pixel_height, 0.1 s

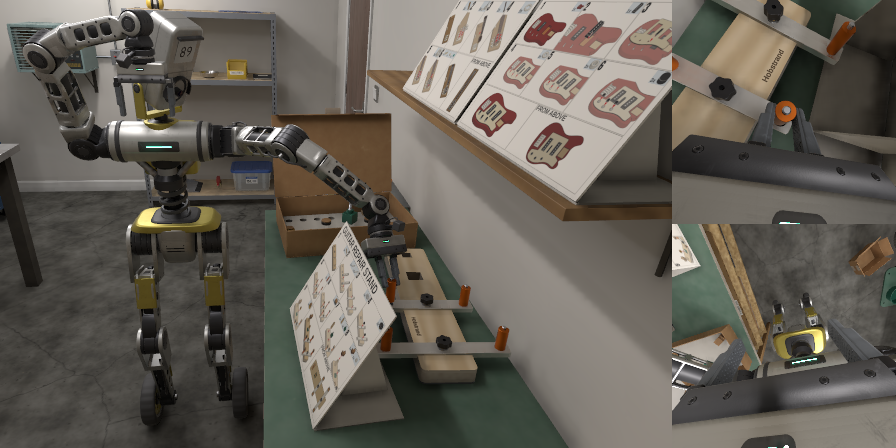R -474 271 1231, 0 100 0, -99 0 -13, 110. L 169 669 1080, 20 77 -61, -95 0 -31, 24. Base. Camera 783, 2 42 91, 100 -4 0

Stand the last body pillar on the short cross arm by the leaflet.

R147110512 L389281115500500500476 B500500500
